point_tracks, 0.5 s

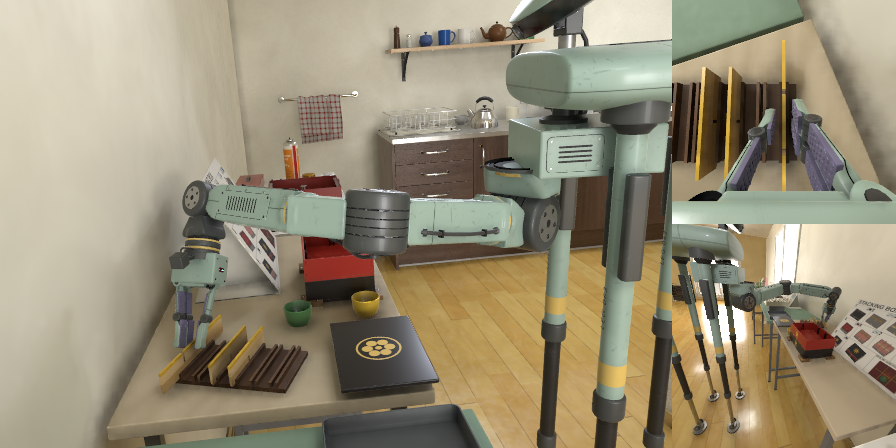R -251 199 941, -6 98 -20, -96 0 27, 20. Base. Camera 1290, -7 -96 -28
0: (199.1, 268.6, 0.965)
1: (201.7, 337.4, 0.935)
2: (181.4, 336.0, 0.946)
base: (0.000, 0.000, 0.000)

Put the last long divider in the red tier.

0: (200.0, 271.7, 0.967)
1: (197.5, 340.1, 0.940)
2: (187.3, 339.4, 0.946)
